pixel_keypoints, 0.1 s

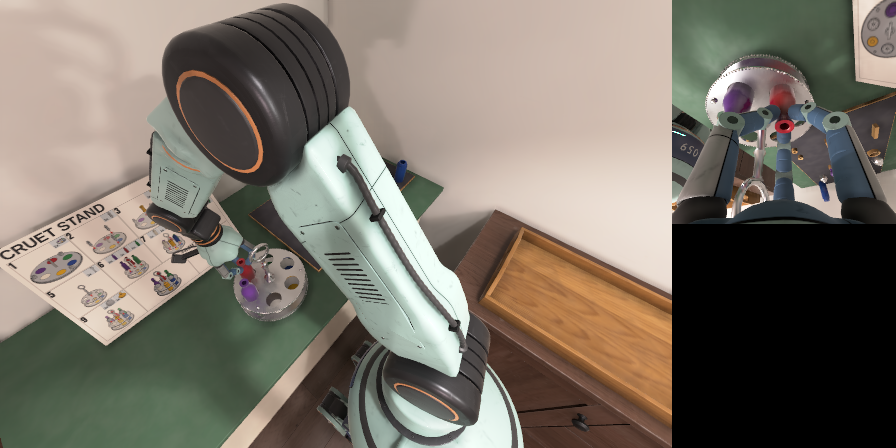R -243 102 670, 12 53 84, 13 -85 51, 14, tips 0 -14 147, 13 7 146, -14 8 146. Base. Camera 1504, 0 -62 -78

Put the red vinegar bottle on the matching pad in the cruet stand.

R381526502403565506406553497t500499500i501500500m499501500
